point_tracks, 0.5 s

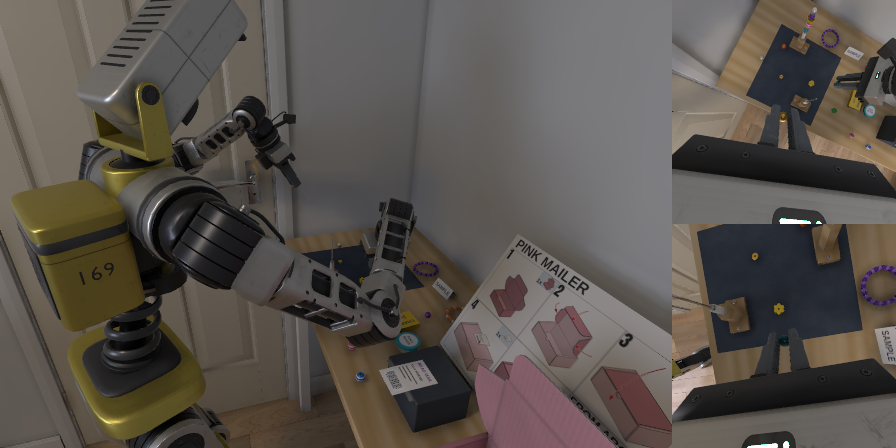R 105 103 1056, -15 60 78, 95 -14 29, 14. L -109 -112 1042, 42 67 61, 51 37 -77, 12. Base. Camera 648, 0 -90 -44
0: (386.6, 235.9, 0.962)
1: (369.0, 263.4, 1.051)
2: (381.0, 261.2, 1.061)
10: (268.5, 143.2, 0.969)
11: (295.5, 181.8, 1.029)
12: (290.1, 178.1, 1.054)
base: (0.000, 0.000, 0.000)

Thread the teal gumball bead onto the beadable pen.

0: (363.9, 206.4, 0.912)
1: (346.2, 238.6, 0.997)
2: (353.0, 236.8, 1.006)
10: (268.5, 143.2, 0.969)
11: (294.4, 181.1, 1.034)
12: (291.1, 178.8, 1.049)
